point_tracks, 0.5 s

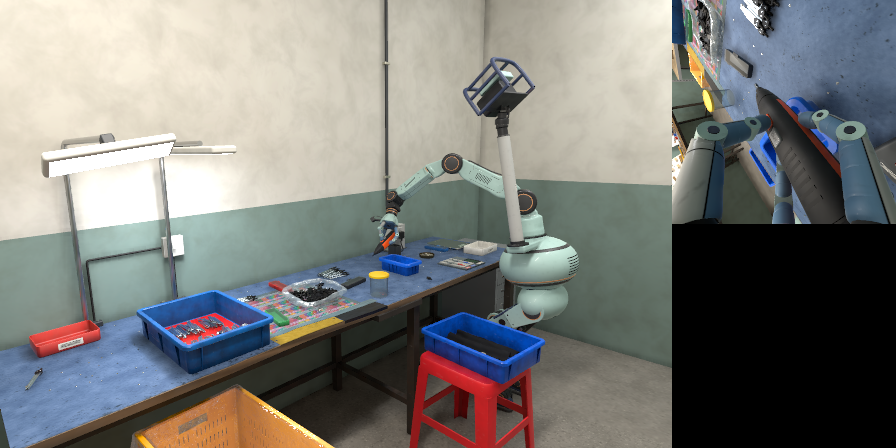R 246 87 2193, -26 86 -44, 65 49 58, 38, tips 0 -26 144, 25 13 146, -24 13 146. Base. Camera 622, -3 -98 -18
0: (388.8, 219.8, 2.246)
1: (380.6, 237.5, 2.176)
2: (387.3, 242.9, 2.210)
3: (0.000, -0.026, 0.144)
4: (0.025, 0.013, 0.146)
5: (-0.024, 0.013, 0.146)
base: (0.000, 0.000, 0.000)

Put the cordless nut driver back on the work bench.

0: (377.9, 238.1, 2.298)
1: (363.8, 251.1, 2.231)
2: (367.3, 257.0, 2.254)
3: (0.000, -0.021, 0.143)
4: (0.001, 0.007, 0.136)
5: (0.000, 0.007, 0.135)
